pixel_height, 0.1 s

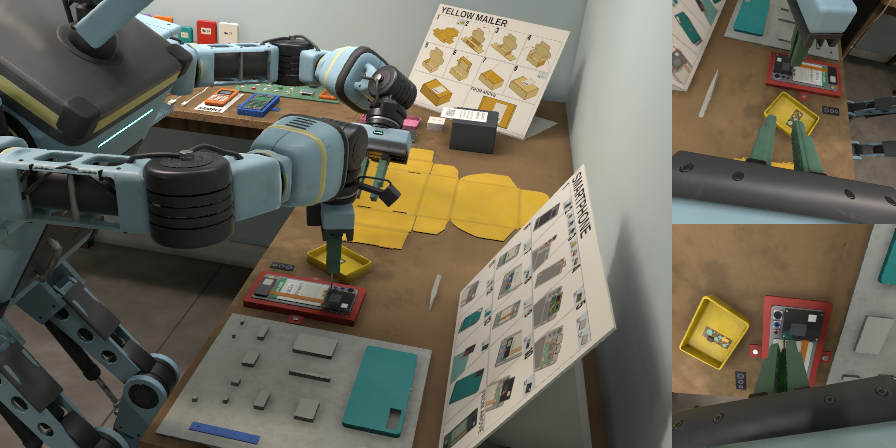R 21 604 980, 0 100 0, 9 0 -100, 8. L 77 550 1137, -22 70 -68, -95 0 30, 20. Base. Camera 676, 2 48 88, 100 -4 0

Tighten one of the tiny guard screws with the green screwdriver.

R332263070500552500492 L365191126 B500500500
